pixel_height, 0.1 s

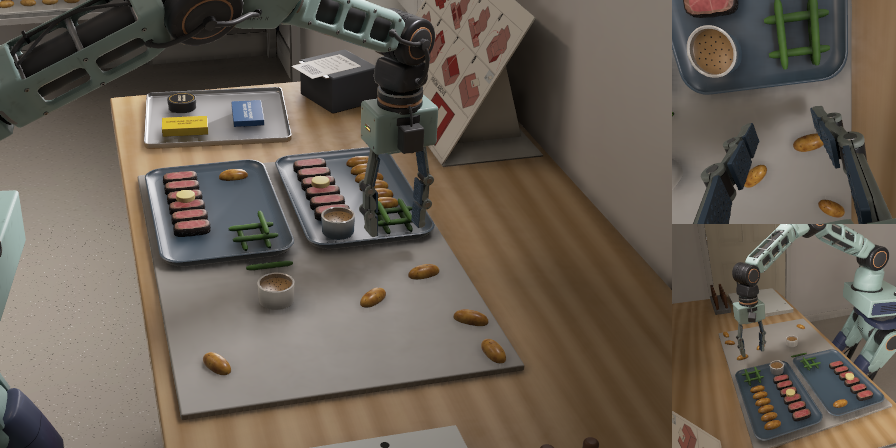R 91 811 1446, 0 100 1, 93 0 37, 64. Base. Camera 894, 0 50 87, 100 0 0

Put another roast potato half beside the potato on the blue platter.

R417233072500498500500 B500500500
